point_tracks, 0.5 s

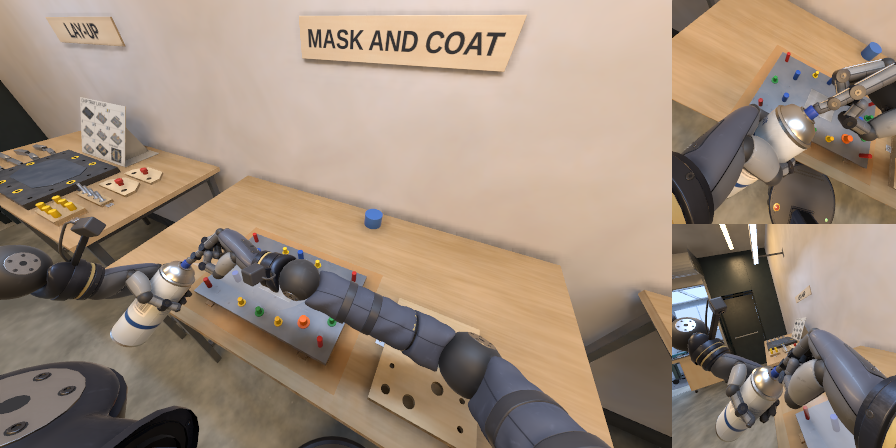R -282 72 461, -92 36 14, -31 -91 27, 0, tips 21 44 80, 17 49 125, 6 43 75, -10 40 66, -23 39 59. L -315 154 476, 70 64 31, 19 24 -95, 23, tips 13 -23 120, 19 -65 121, 5 -57 123, -13 -64 121, -28 -85 109. Base. Head 18 41. Camera 593, 0 -75 -66
0: (245.6, 238.2, 0.445)
1: (193.6, 264.2, 0.458)
2: (192.0, 254.6, 0.464)
3: (0.021, 0.044, 0.080)
4: (0.017, 0.049, 0.125)
5: (0.006, 0.043, 0.075)
6: (-0.010, 0.040, 0.066)
7: (-0.023, 0.039, 0.059)
10: (123.1, 263.6, 0.439)
11: (175.9, 304.2, 0.455)
12: (185.2, 292.5, 0.496)
13: (0.013, -0.023, 0.120)
14: (0.019, -0.065, 0.121)
15: (0.005, -0.057, 0.123)
16: (-0.013, -0.064, 0.121)
17: (-0.028, -0.085, 0.109)
base: (0.000, 0.000, 0.000)
head: (0.311, 0.721)

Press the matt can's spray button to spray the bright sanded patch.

0: (239.7, 235.0, 0.463)
1: (190.4, 261.2, 0.477)
2: (188.8, 252.0, 0.482)
4: (0.018, 0.043, 0.123)
10: (128.7, 249.7, 0.454)
11: (180.2, 288.7, 0.478)
12: (186.0, 281.9, 0.505)
13: (0.022, -0.073, 0.097)
14: (0.020, -0.043, 0.114)
15: (0.005, -0.043, 0.117)
16: (-0.012, -0.059, 0.119)
17: (-0.027, -0.081, 0.110)
